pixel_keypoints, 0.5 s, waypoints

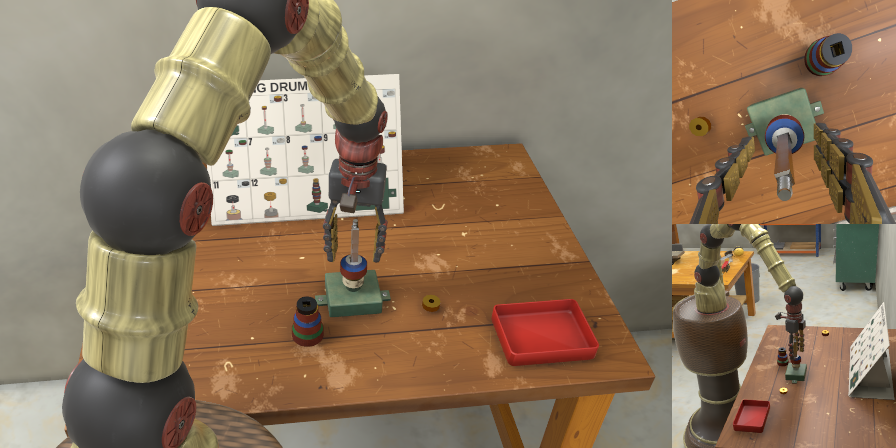R 34 45 1281, -1 77 63, -99 -11 12, 68. Camera 1783, 1 -77 -64

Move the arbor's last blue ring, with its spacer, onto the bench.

R519477514541557513494549513
